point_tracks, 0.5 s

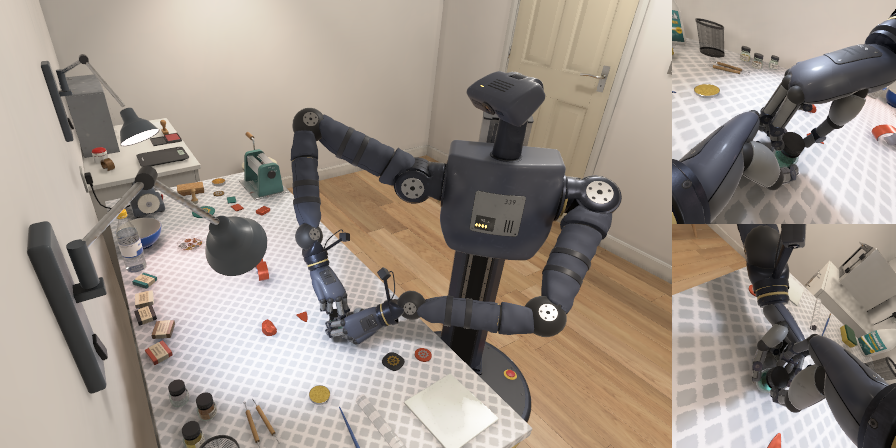R -2 241 1200, 0 85 52, 53 44 -73, 29, tips 15 23 124, 24 68 125, 7 67 125, -10 43 56, -22 42 51. L 1 270 1217, -56 20 80, 72 -36 59, 35, tips 16 -21 124, 23 -69 126, 6 -71 125, -10 -43 56, -22 -42 51. Camera 883, 0 -86 -52
0: (333.9, 276.8, 1.138)
1: (329.4, 306.6, 1.218)
2: (338.9, 317.2, 1.182)
3: (0.015, 0.023, 0.124)
4: (0.024, 0.068, 0.125)
5: (0.007, 0.067, 0.125)
6: (-0.010, 0.043, 0.056)
7: (-0.022, 0.042, 0.051)
10: (362.1, 319.9, 1.121)
11: (342.5, 316.3, 1.234)
12: (328.3, 326.1, 1.201)
13: (0.016, -0.021, 0.124)
14: (0.023, -0.069, 0.126)
15: (0.006, -0.071, 0.125)
16: (-0.010, -0.043, 0.056)
17: (-0.022, -0.042, 0.051)

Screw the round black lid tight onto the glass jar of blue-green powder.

0: (334.6, 274.7, 1.135)
1: (327.5, 305.1, 1.214)
2: (342.1, 314.8, 1.181)
3: (0.015, 0.021, 0.124)
4: (0.024, 0.071, 0.125)
5: (0.007, 0.070, 0.125)
6: (-0.011, 0.043, 0.056)
10: (362.3, 319.9, 1.122)
11: (340.5, 317.8, 1.229)
12: (330.6, 324.6, 1.206)
13: (0.018, -0.052, 0.115)
14: (0.022, -0.052, 0.121)
15: (0.006, -0.054, 0.118)
16: (-0.010, -0.044, 0.056)
17: (-0.021, -0.042, 0.051)
